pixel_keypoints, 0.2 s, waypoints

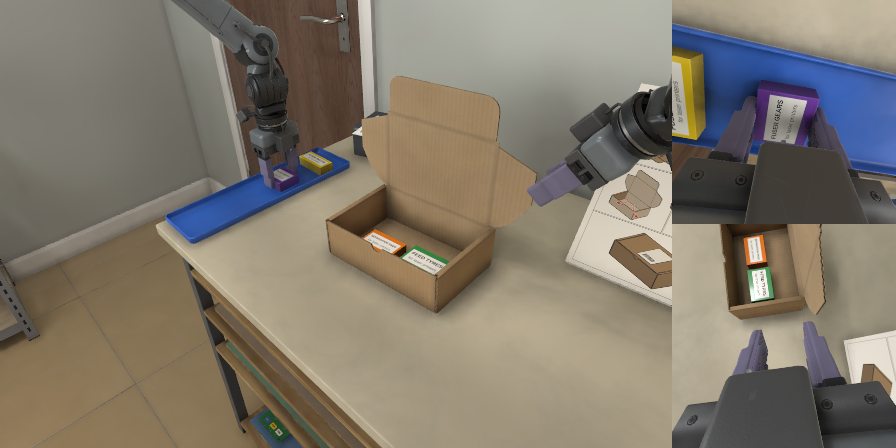R 277 -51 635, -35 37 86, 71 -50 50, 40. L -125 -108 1120, 8 82 57, -74 43 -52, 54. Base. Camera 560, -8 -82 -57

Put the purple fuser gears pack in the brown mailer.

R792367500701456500723424500 L435339488431423490455406487 B501500500
